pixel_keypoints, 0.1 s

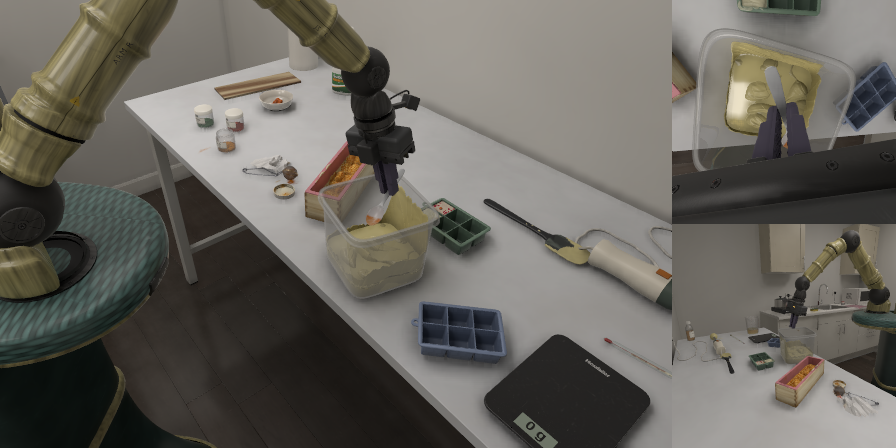R 98 -69 907, 23 76 60, 77 24 -60, 8. Camera 709, 0 -78 -63

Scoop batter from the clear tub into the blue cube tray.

R538390530544467528555471532
